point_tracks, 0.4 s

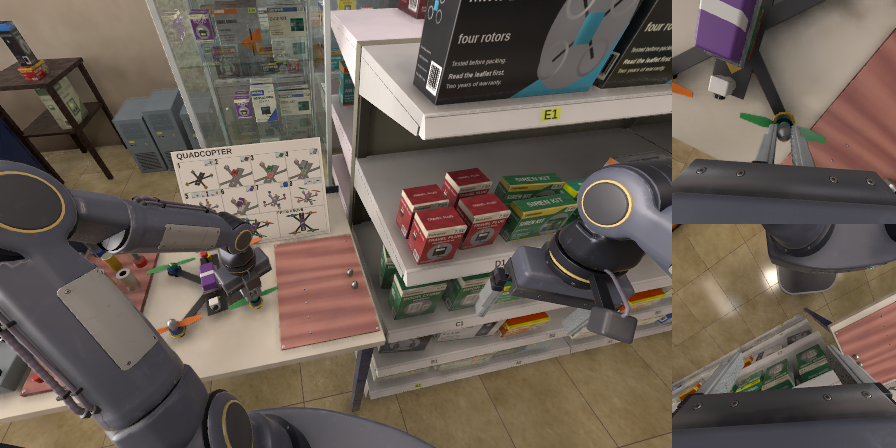R 276 133 423, 0 70 71, -97 -16 16, 110. L -207 172 726, 0 70 72, 76 -47 46, 18. Base. Camera 701, 0 -70 -72
0: (573.4, 265.7, 0.337)
1: (574.5, 324.6, 0.413)
2: (477.9, 305.7, 0.433)
10: (240.7, 263.4, 0.640)
11: (258.5, 287.9, 0.735)
12: (245.1, 296.6, 0.718)
base: (0.000, 0.000, 0.000)

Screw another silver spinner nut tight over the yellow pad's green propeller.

0: (573.5, 265.9, 0.337)
1: (574.6, 324.7, 0.413)
2: (477.9, 305.7, 0.433)
10: (240.4, 263.1, 0.640)
11: (255.7, 291.4, 0.727)
12: (247.6, 292.6, 0.725)
